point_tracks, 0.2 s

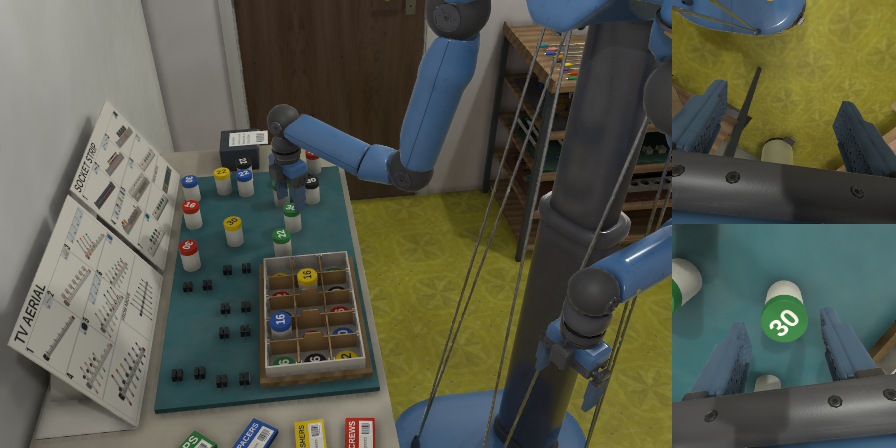R -113 -61 1592, 3 79 62, 64 46 -61, 62. L 405 279 1118, 3 78 62, 54 51 -67, 94. Base. Camera 1042, -3 -78 -62
0: (286.1, 158.1, 1.518)
1: (280.3, 191.7, 1.617)
2: (299.9, 205.8, 1.567)
10: (578.7, 335.4, 1.044)
11: (590.9, 403.8, 1.080)
12: (540.3, 359.9, 1.156)
base: (0.000, 0.000, 0.000)

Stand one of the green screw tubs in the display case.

0: (286.2, 160.4, 1.521)
1: (280.5, 193.9, 1.620)
2: (300.0, 208.0, 1.570)
10: (578.6, 335.2, 1.044)
11: (590.8, 403.6, 1.080)
12: (540.2, 359.7, 1.157)
